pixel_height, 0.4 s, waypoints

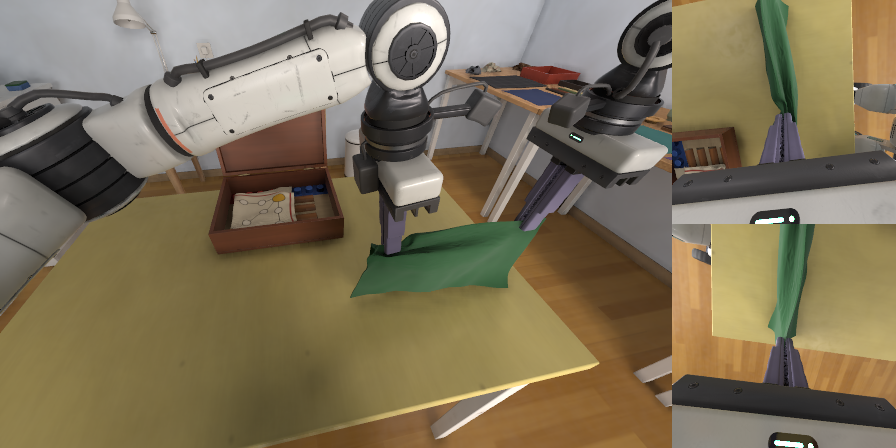R 325 283 323, -1 100 5, -21 -5 98, 3. L 85 283 272, 13 99 8, 21 6 -98, 3. Base. Head 0 42. Camera 432, 0 67 74, 100 0 0

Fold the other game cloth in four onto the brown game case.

R493200171513483504499 L364235171512484504497 B500500500
